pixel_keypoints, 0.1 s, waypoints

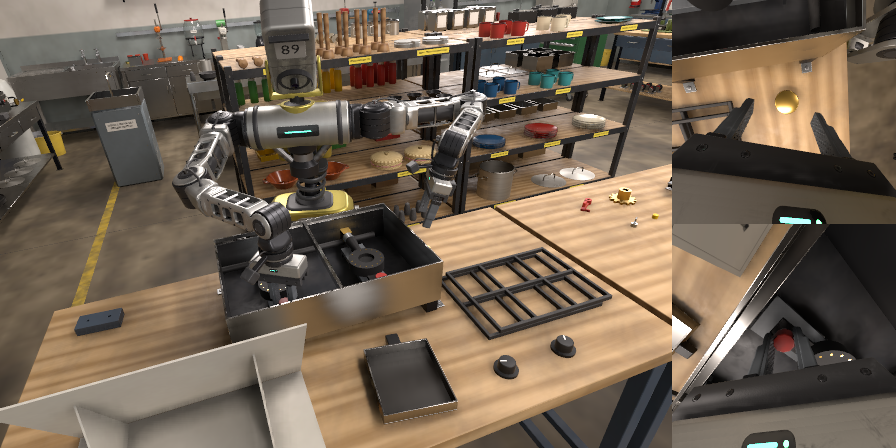R -112 175 897, 7 87 49, -96 -9 28, 26. L 244 -24 1122, -22 84 50, 6 -50 87, 80. Base. Camera 689, -6 -87 -50

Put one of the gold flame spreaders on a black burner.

R441549500452618502445614499 L602439528581484521592510522 B499500500
